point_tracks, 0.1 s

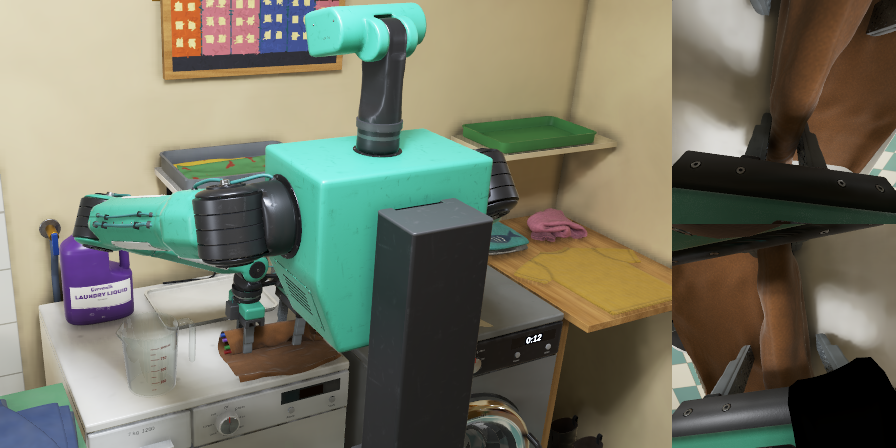R -112 256 1912, -16 94 31, -48 -35 80, 74. L -214 280 1874, -9 93 37, 46 36 -81, 28. Base. Camera 991, 5 -93 -38
0: (295.5, 284.5, 1.874)
1: (296.8, 339.7, 1.874)
2: (279.7, 321.6, 1.950)
10: (245.7, 297.1, 1.830)
11: (247.3, 348.1, 1.855)
12: (239.6, 338.1, 1.894)
base: (0.000, 0.000, 0.000)

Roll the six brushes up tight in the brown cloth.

0: (295.3, 286.5, 1.876)
1: (296.6, 341.7, 1.877)
2: (279.5, 323.5, 1.952)
10: (245.7, 297.1, 1.830)
11: (247.1, 347.9, 1.856)
12: (239.7, 338.2, 1.893)
